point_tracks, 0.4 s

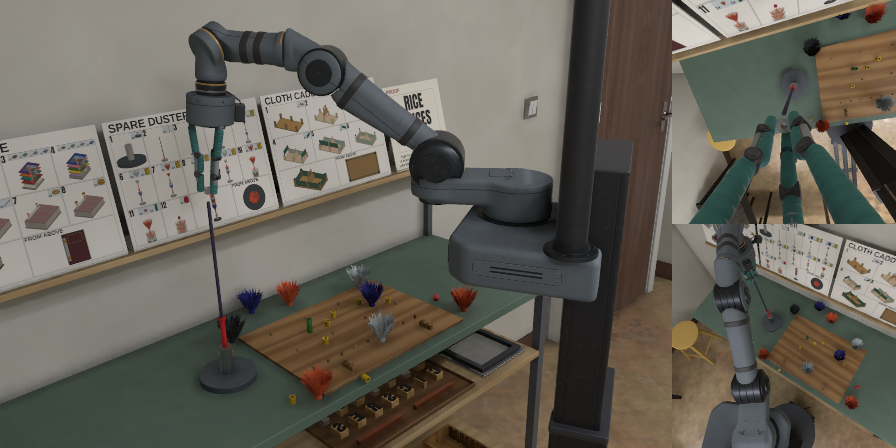R -275 -83 1423, -8 94 33, 32 -29 90, 21. Base. Camera 888, -4 -94 -35
0: (209.2, 130.2, 1.384)
1: (203.6, 187.1, 1.405)
2: (212.9, 182.6, 1.442)
base: (0.000, 0.000, 0.000)

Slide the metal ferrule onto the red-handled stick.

0: (207.3, 133.8, 1.387)
1: (202.0, 190.3, 1.410)
2: (211.0, 185.7, 1.445)
